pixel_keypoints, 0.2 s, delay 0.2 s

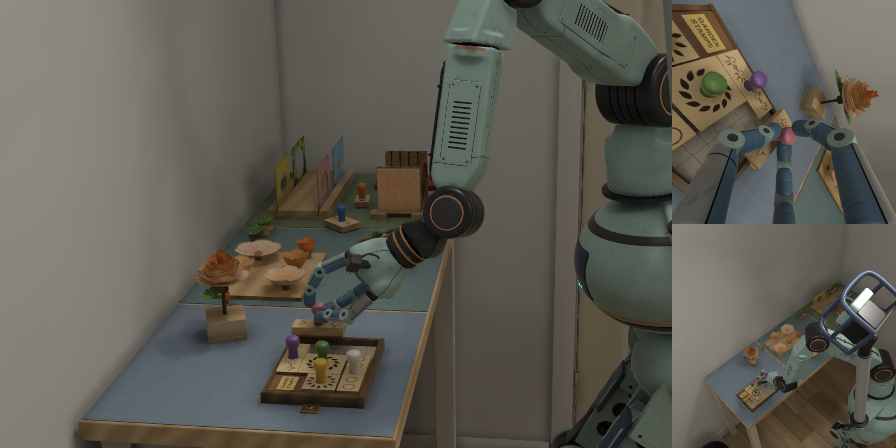R -22 127 1615, -76 57 32, -19 -67 72, 14, tips 0 -12 146, 16 10 147, -12 7 146. Base. Camera 1502, -4 -95 -32

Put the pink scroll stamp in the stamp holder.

R547561499486635502483621496t500518490i476485484m523488485 B500500500
